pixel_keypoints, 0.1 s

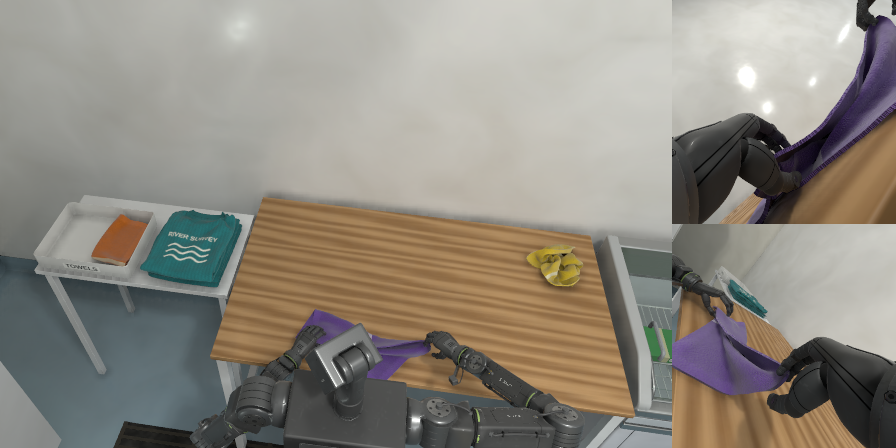R 298 394 1746, -31 36 88, -53 -83 16, 25, tips 12 20 104, 18 58 106, 4 58 105, -11 58 102, -23 60 91. L -53 387 1876, 49 -6 87, -38 89 27, 30, tips 13 -18 104, 18 -61 105, 4 -60 105, -10 -61 102, -23 -63 92. Base. Camera 1651, 3 -69 -72

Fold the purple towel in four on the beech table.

R612675500596692500590678500t500504500i500494499m500496500r500496500l500495500 L464682500481676499485662501t500496500i500505500m500505500r500505500l500505500 B500500500
